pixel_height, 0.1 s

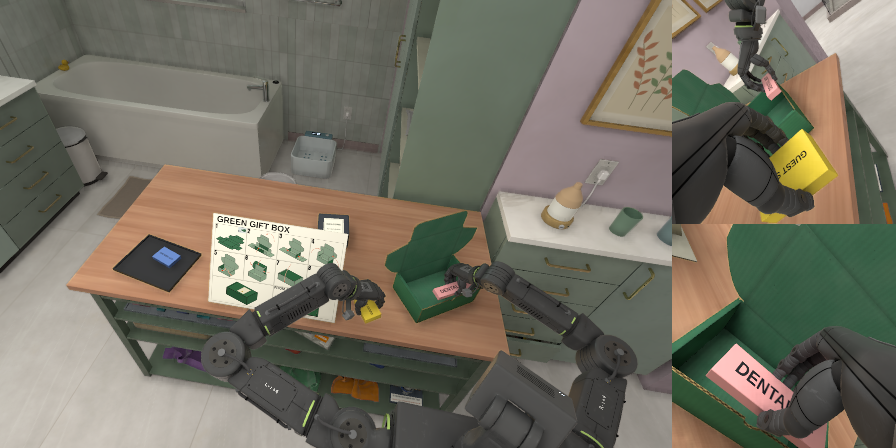R 438 936 706, -3 100 7, -40 -7 92, 30, tips 12 10 104, 18 52 105, 3 53 105, -11 53 102, -23 48 92. L 166 901 587, 13 99 5, -92 14 -37, 46, tips 13 -6 105, 17 -64 106, 3 -64 106, -12 -65 102, -23 -60 92. Base. Camera 1074, 5 70 71, 100 -8 0

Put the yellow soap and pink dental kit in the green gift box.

R446279133501500500485t501517497i499490496m500497499r500499500l500500500 L369307173500500500485t501485499i501508499m500504499r500501500l500500500 B500500500
